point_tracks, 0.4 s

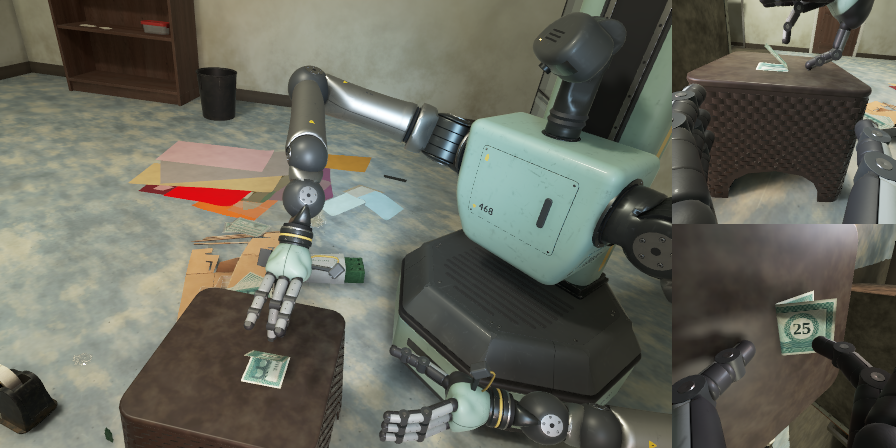R -101 180 720, -18 97 -16, -7 -17 -98, 51, tips 0 -35 145, 23 102 129, 0 33 146, -23 102 129. L 98 267 691, -98 -16 12, 19 -50 85, 126, tips 0 76 145, 23 -74 147, 0 -74 147, -23 -74 147. Camera 841, 8 -85 -51
0: (290.3, 259.2, 0.739)
1: (280.5, 326.6, 0.755)
2: (271.8, 329.6, 0.686)
3: (0.000, -0.035, 0.145)
4: (0.023, 0.102, 0.129)
5: (0.000, 0.033, 0.146)
6: (-0.023, 0.102, 0.129)
10: (468.8, 401.1, 0.676)
11: (397.4, 351.8, 0.753)
12: (391.1, 425.5, 0.629)
13: (0.000, 0.076, 0.145)
14: (0.023, -0.074, 0.147)
15: (0.000, -0.074, 0.147)
16: (-0.023, -0.074, 0.147)

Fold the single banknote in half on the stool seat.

0: (293.0, 246.8, 0.745)
1: (286.3, 311.0, 0.779)
2: (275.9, 317.9, 0.696)
3: (0.000, -0.049, 0.146)
4: (0.023, 0.101, 0.129)
6: (-0.023, 0.103, 0.129)
10: (468.9, 401.2, 0.675)
11: (397.4, 352.0, 0.752)
12: (391.1, 425.7, 0.629)
